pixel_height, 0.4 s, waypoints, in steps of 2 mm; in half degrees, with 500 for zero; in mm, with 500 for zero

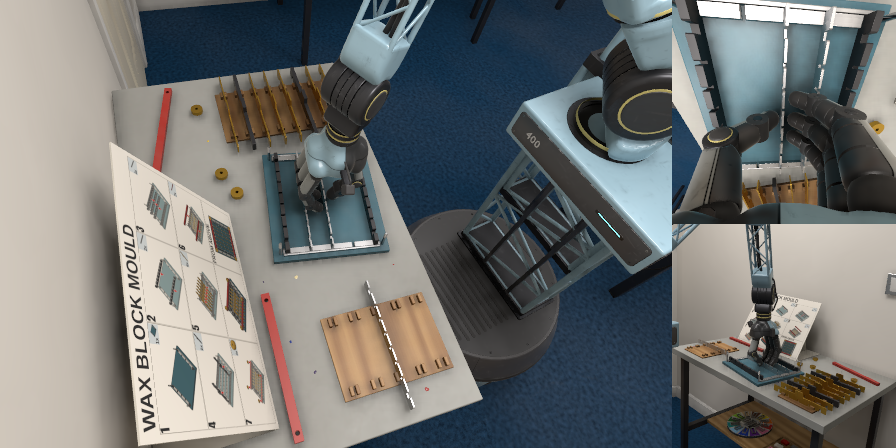R 62 768 530, -9 100 -1, -98 -9 -16, 11, tips 0 -19 175, 30 15 178, 0 15 177, -30 15 178. Camera 1610, 10 86 51, 99 -11 0

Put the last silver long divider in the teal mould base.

R332192445500498500498t500500501i500502500m500501500r500501500
